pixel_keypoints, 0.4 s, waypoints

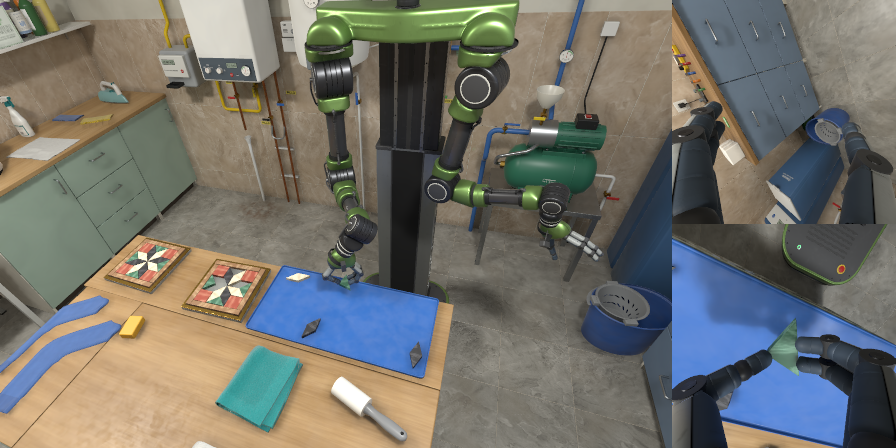R 28 199 1266, 9 76 64, 98 -17 6, 23, tips 0 -20 129, 12 19 131, -12 19 131. L 766 102 1202, 65 75 14, -33 11 94, 126, tips 0 75 145, 12 -74 147, -12 -74 147. Base. Camera 1874, -9 -76 -65

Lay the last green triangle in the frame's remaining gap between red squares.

R486543508486582507493586496t500509496i500493497m500493497 L714504500 B500500500
